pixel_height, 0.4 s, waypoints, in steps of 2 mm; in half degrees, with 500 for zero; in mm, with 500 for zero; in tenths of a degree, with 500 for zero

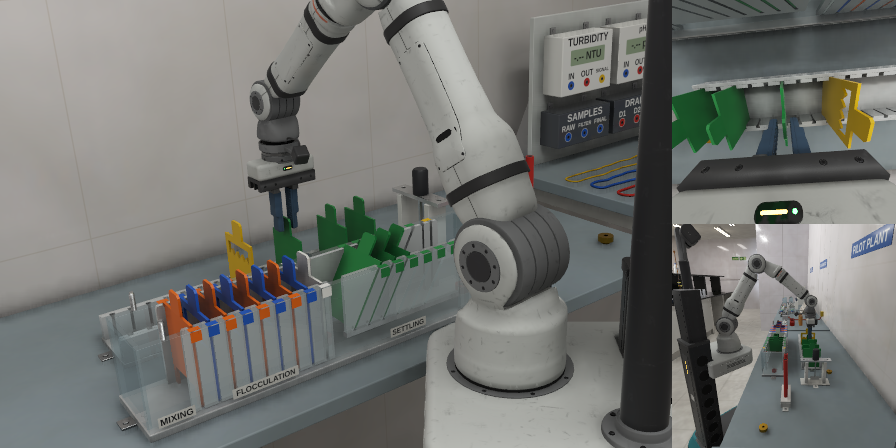R -122 478 1319, -1 100 0, -84 -1 -55, 17. Base. Camera 1422, -2 35 94, 100 7 0

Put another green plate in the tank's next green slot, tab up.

R285221472500500500483 B500500500
